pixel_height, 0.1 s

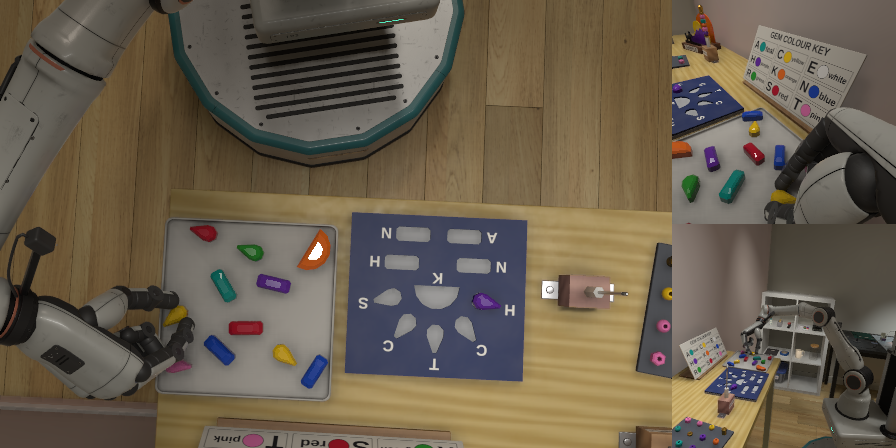R -207 985 -49, 45 85 28, 52 0 -85, 4, tips 21 47 176, 22 84 178, 9 62 97, -14 57 87, -29 57 78. Base. Camera 1011, 0 100 7, 100 0 0

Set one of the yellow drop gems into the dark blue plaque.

R173315031500500500496t500506498i500494498m500500496r500501496l500501497
